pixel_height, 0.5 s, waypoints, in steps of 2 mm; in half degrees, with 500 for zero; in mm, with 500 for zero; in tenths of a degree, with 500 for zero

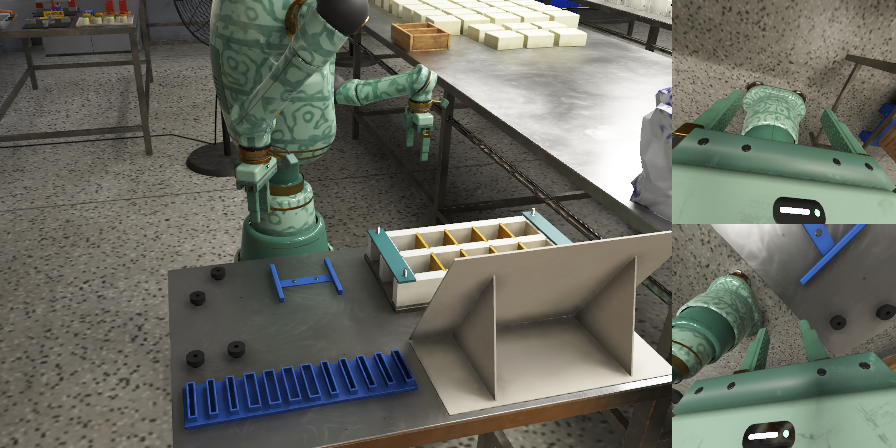R -161 629 1234, 1 100 0, -29 1 -96, 43. L 245 708 1802, 0 100 0, 24 0 -97, 110. Base. Camera 1545, 0 47 88, 100 -1 0

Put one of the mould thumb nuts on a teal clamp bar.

R220234449500469501500 L416148418500500500500 B500500500
